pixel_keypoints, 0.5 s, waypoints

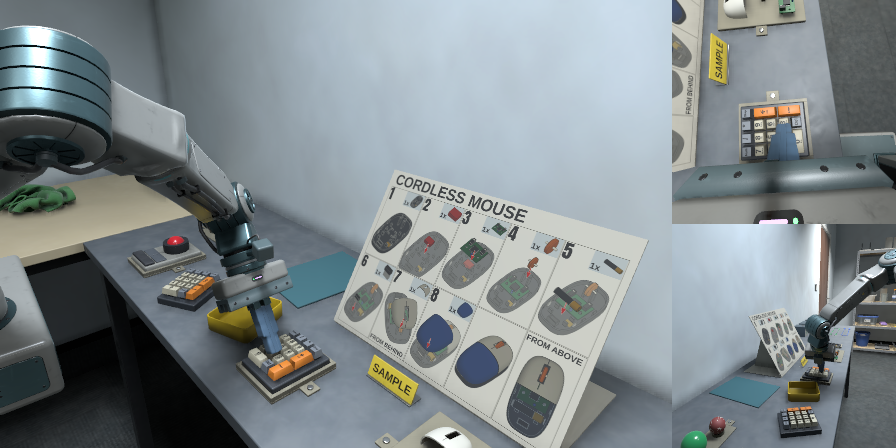R -98 187 741, 32 95 -1, -76 25 -60, 0. Camera 505, -1 -93 -38

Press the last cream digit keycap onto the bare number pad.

R410544490440650494427659490
